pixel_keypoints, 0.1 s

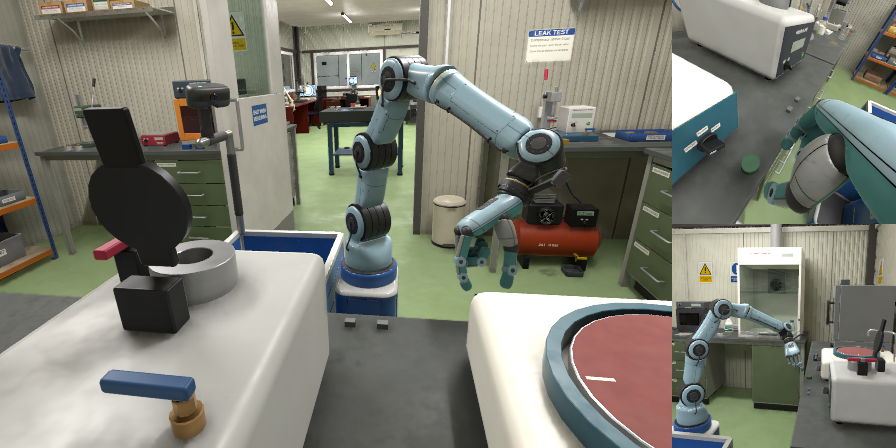R 275 104 721, 5 100 0, -100 5 -1, 33, tips 18 20 148, 18 91 149, 7 52 88, -12 48 79, -26 47 71. Camera 434, -4 -94 -35

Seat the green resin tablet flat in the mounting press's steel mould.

R644507475661606474635608474t501500500i500500500m500500501r500500500l500500500
